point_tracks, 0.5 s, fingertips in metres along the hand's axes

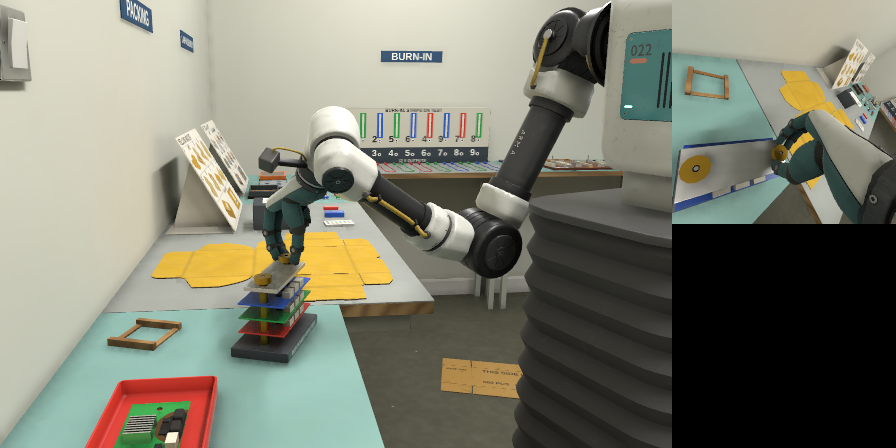R -81 49 956, 0 97 23, -64 -17 75, 23, tips 14 27 125, 24 66 125, 7 65 125, -10 43 56, -22 41 51. Base. Camera 1190, 0 -97 -22
0: (284.1, 180.4, 0.929)
1: (293.6, 255.5, 0.940)
2: (278.5, 250.0, 0.972)
3 thumb: (0.014, 0.027, 0.125)
4 index: (0.024, 0.066, 0.125)
5 middle: (0.007, 0.065, 0.125)
6 ring: (-0.010, 0.043, 0.056)
7 little: (-0.022, 0.041, 0.051)
base: (0.000, 0.000, 0.000)

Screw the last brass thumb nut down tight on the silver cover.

0: (284.8, 179.6, 0.931)
1: (302.6, 251.4, 0.961)
2: (269.1, 252.2, 0.955)
3 thumb: (0.014, 0.022, 0.125)
4 index: (0.024, 0.072, 0.125)
5 middle: (0.007, 0.072, 0.125)
6 ring: (-0.010, 0.041, 0.064)
7 little: (-0.021, 0.039, 0.057)
